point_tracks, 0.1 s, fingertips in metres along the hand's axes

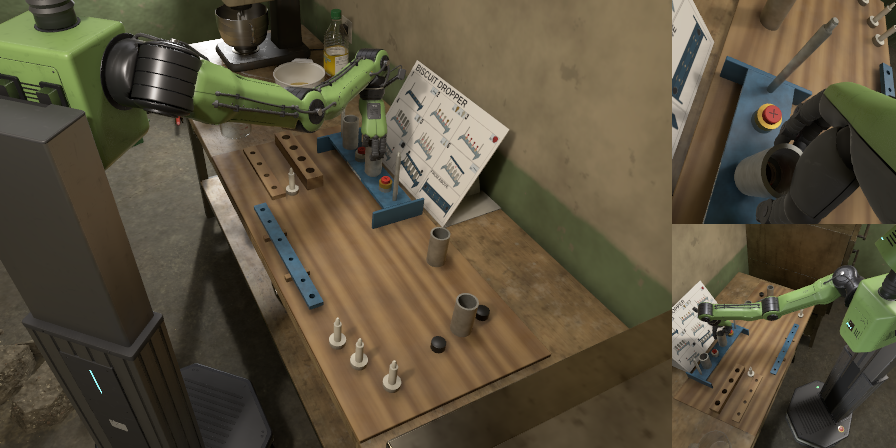R 101 -206 1457, -6 53 84, 10 84 -53, 50, tips 16 13 125, 24 78 125, 6 77 125, -10 42 57. Base. Camera 969, 0 -75 -66
0: (378.9, 114.1, 1.356)
1: (371.2, 135.7, 1.476)
2: (374.8, 155.8, 1.439)
3 thumb: (0.016, 0.013, 0.125)
4 index: (0.024, 0.078, 0.125)
5 middle: (0.006, 0.077, 0.125)
6 ring: (-0.010, 0.042, 0.057)
base: (0.000, 0.000, 0.000)

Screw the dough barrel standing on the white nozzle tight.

0: (385.9, 114.9, 1.357)
1: (366.0, 135.6, 1.470)
2: (381.6, 156.0, 1.443)
3 thumb: (0.016, 0.011, 0.125)
4 index: (0.024, 0.081, 0.125)
5 middle: (0.006, 0.082, 0.125)
6 ring: (-0.010, 0.041, 0.062)
